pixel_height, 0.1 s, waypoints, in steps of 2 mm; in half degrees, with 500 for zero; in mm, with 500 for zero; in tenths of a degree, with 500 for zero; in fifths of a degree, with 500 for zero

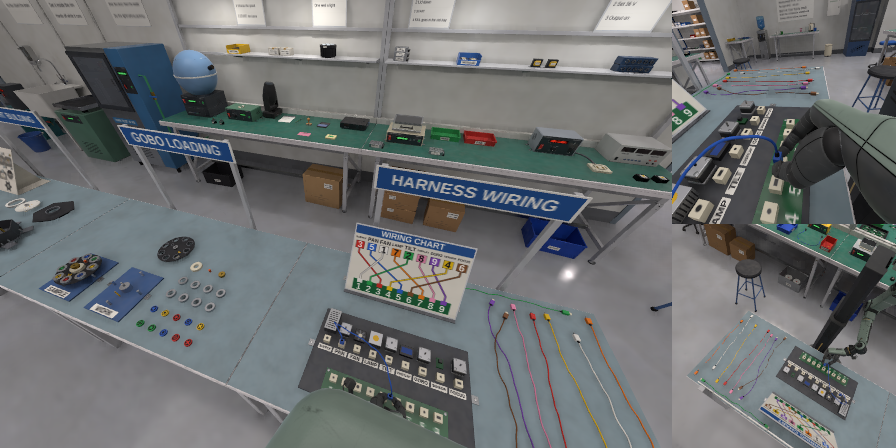R 158 857 171, 26 76 59, 91 0 -40, 1, tips 19 42 149, 21 72 150, 9 54 76, -14 51 68. Base. Head -68 42. Camera 1740, 0 67 74, 100 0 0

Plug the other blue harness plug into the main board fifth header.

R387398439500500500499t503521493i504479492m500500500r500499501 B501500500 E500500
